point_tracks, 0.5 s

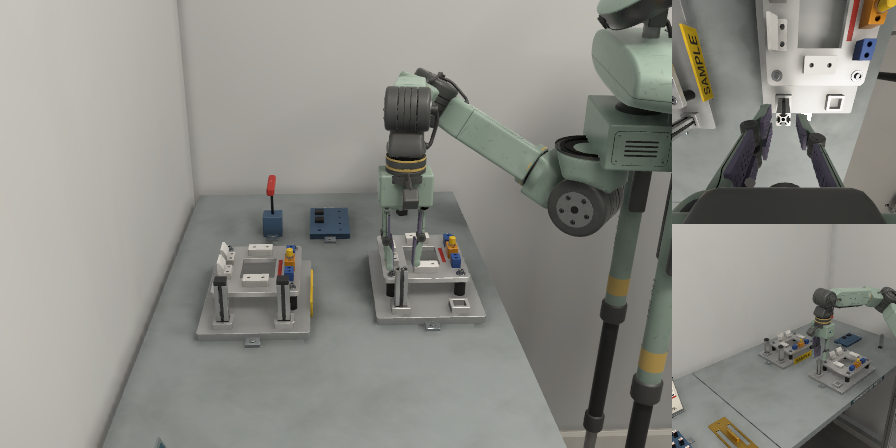R 110 51 1251, 0 92 39, 100 -1 2, 31. Base. Camera 669, -1 -92 -40
0: (404.0, 185.3, 1.204)
1: (386.1, 253.9, 1.251)
2: (417.1, 253.5, 1.251)
base: (0.000, 0.000, 0.000)

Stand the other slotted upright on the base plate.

0: (404.2, 150.4, 1.289)
1: (386.3, 216.2, 1.334)
2: (417.8, 214.9, 1.339)
